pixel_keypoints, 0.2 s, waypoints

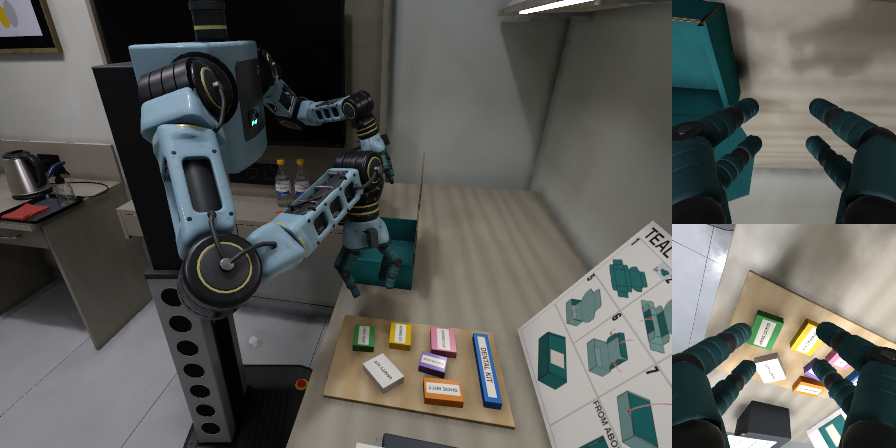R 64 113 702, 11 94 32, 96 -19 21, 51, tips 18 -34 131, 19 34 131, -19 33 131, -19 -33 131. L 146 -137 1075, 39 84 37, 16 -46 88, 40, tips 19 28 131, 19 -28 131, -19 -28 131, -19 28 131. Base. Camera 1389, -2 -89 -46

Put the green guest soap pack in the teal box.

R528514473510604486550600468t500500500i500500501m500500500r500500501 L533374500548426497547434504t500499500i500501500m500500500r500500500 B500500500
